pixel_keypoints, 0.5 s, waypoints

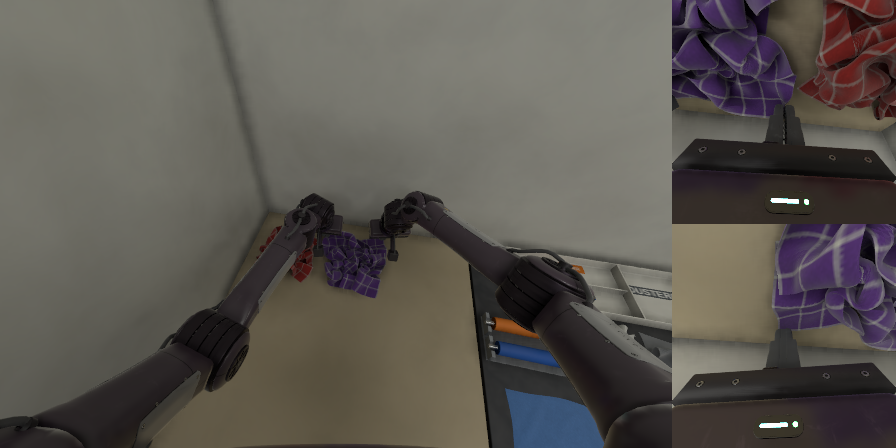R 149 40 892, -2 27 96, -100 4 -3, 0. L -32 27 866, 6 28 96, -99 -11 9, 2. Base. Head 0 49. Camera 1524, 0 -66 -75

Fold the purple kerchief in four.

R552504489552519491536519490 L485494500483511501493512500 B500500500
